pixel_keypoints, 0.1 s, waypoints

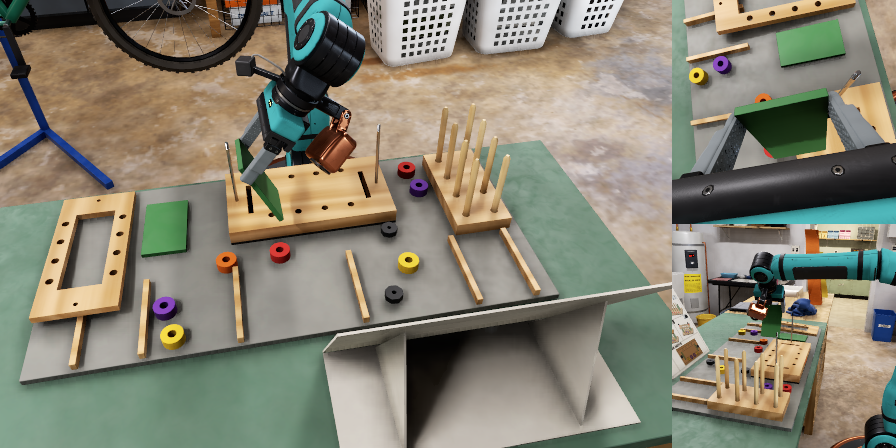R -144 -105 903, -60 65 47, -19 -69 70, 79. Camera 749, -1 -72 -70

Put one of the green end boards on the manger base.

R466304586409382556406337546
